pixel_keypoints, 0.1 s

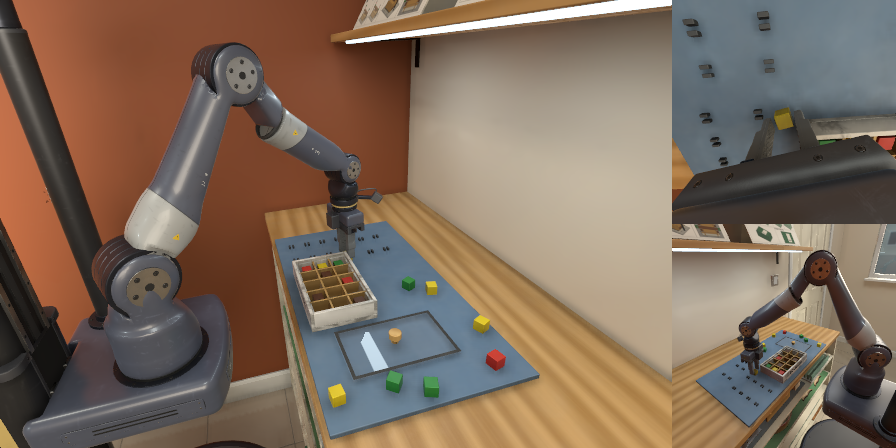R 28 68 969, 6 90 42, 47 35 -81, 31. Base. Camera 509, -5 -91 -42

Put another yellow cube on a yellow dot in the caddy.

R507474500506533495513541505 B500500500
